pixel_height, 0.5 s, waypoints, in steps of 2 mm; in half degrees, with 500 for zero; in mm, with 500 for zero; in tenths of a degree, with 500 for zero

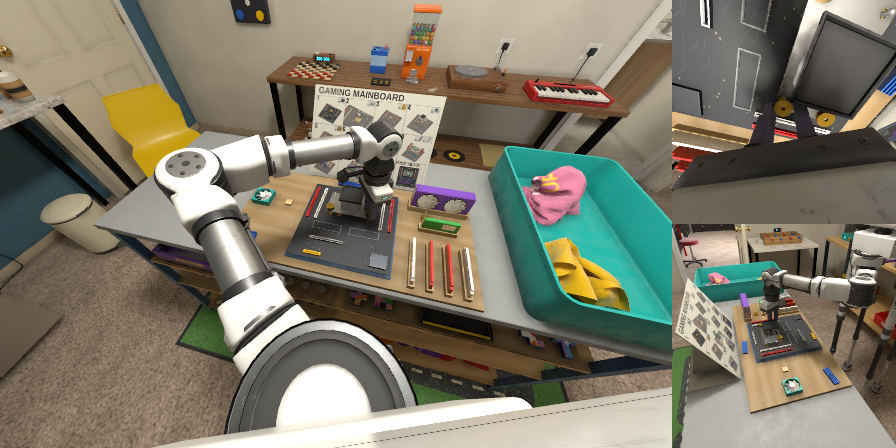R 100 482 441, 0 100 0, -29 0 96, 25. Base. Camera 1370, 0 77 63, 100 0 0

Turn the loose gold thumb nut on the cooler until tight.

R369211444500584500493 B500500500
